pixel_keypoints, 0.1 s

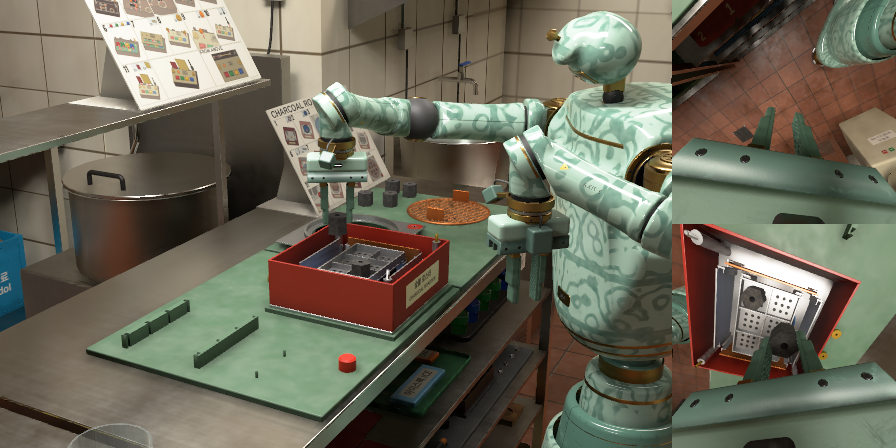R 3 -15 1686, 1 94 33, -100 2 -2, 34. L 283 103 1333, 1 95 32, 96 -9 25, 25. Base. Camera 1567, -1 -95 -32

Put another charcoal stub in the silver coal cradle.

R499424491512515491486515491 L691487500699598500672603500 B500500500
